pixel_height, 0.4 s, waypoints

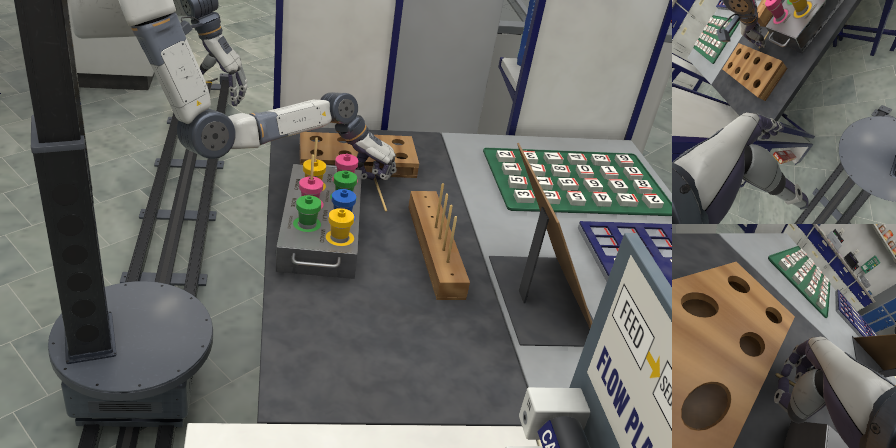R 162 944 1548, 0 100 -5, 100 0 7, 0, tips 18 39 105, 19 55 107, 6 45 64, -10 42 57, -22 41 52. L -245 823 1744, -28 96 10, -91 -29 28, 96, tips 15 12 123, 21 -106 124, 4 -106 125, -13 -107 122, -28 -104 102. Base. Camera 953, 4 57 82, 100 -7 0

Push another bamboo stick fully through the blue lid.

R376165055500499499500t505529477i506474478m500500500r500500500l500500500 L214089130500500499500 B500500500
